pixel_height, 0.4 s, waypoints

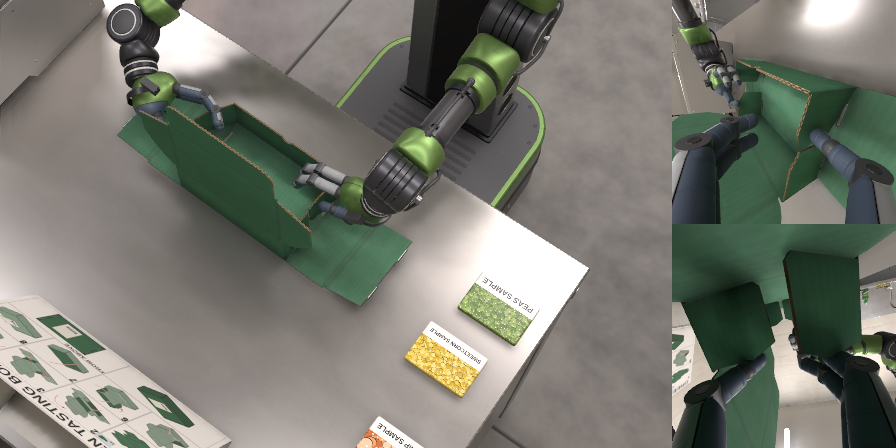R -235 1672 901, 79 11 -61, 62 -13 78, 36, tips 0 -28 145, 12 26 147, -12 25 147. L -46 1672 787, -72 57 40, 48 82 -31, 56, tips 0 38 146, 12 -36 146, -12 -35 146. Base. Camera 1752, -1 92 40, 100 1 0

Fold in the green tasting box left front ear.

R207135069501500499511t500490502i500501499m500500500 L311191080500500500499t500499499i500500500m500500500 B500500500
